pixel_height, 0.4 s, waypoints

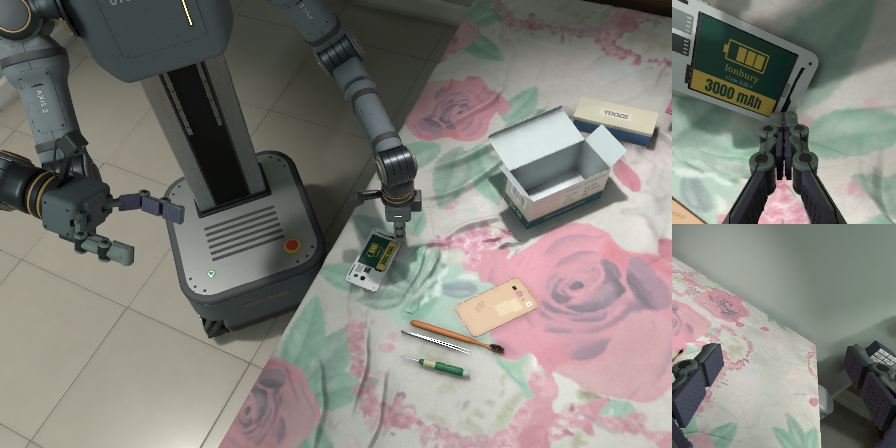R -291 644 450, 92 13 -36, -25 -50 -83, 106. L 14 1177 787, 0 100 0, 6 0 100, 0. Camera 1204, -9 82 57, 99 11 0

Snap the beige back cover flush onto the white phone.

R159234560 L399233024502636500501
